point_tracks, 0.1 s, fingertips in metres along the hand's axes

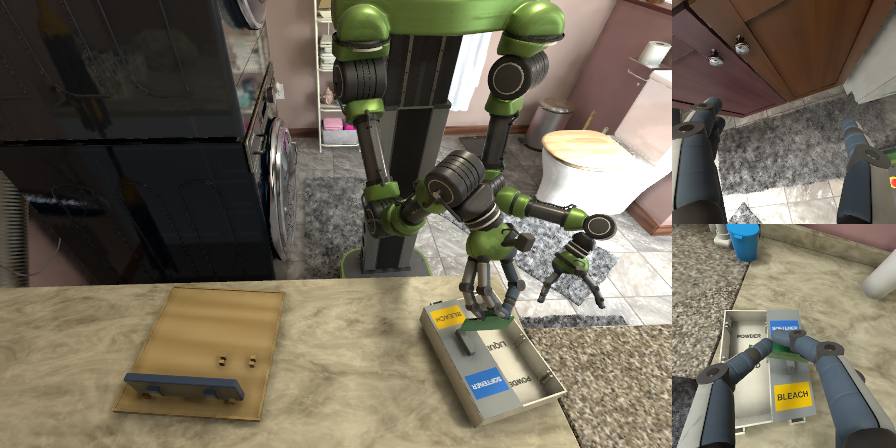R 270 147 550, 2 100 -9, -95 -1 -32, 11, tips 0 -20 144, 12 -4 143, -12 22 146. L 713 232 992, 8 99 12, -90 2 43, 126, tips 0 75 145, 12 -74 147, -12 -74 147. Camera 1643, 0 -71 -70
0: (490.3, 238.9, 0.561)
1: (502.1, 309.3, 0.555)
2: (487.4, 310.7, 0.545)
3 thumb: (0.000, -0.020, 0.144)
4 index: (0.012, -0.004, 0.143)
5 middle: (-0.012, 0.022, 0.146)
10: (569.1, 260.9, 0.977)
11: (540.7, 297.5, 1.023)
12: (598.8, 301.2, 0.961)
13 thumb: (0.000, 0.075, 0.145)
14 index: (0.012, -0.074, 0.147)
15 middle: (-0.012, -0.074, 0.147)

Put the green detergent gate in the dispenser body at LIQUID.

0: (502.9, 247.9, 0.578)
1: (519.4, 314.9, 0.572)
2: (511.6, 317.5, 0.564)
3 thumb: (0.000, -0.011, 0.141)
4 index: (0.012, -0.005, 0.142)
5 middle: (-0.012, 0.008, 0.142)
10: (569.0, 260.9, 0.978)
11: (540.7, 297.5, 1.023)
12: (598.8, 301.2, 0.961)
